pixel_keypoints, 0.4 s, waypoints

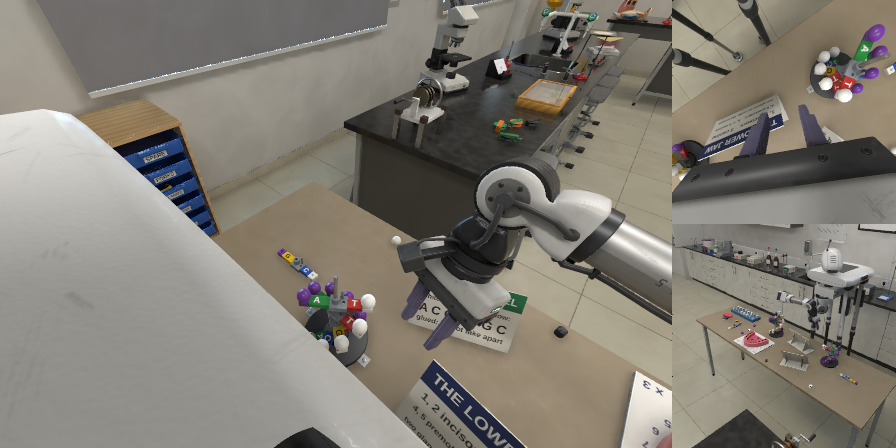R 121 145 419, -27 79 55, -47 -60 64, 40. Base. Head 44 43. Camera 660, 0 -73 -68

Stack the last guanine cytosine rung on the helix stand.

R671566464632682475606626484 B500499500 E498500
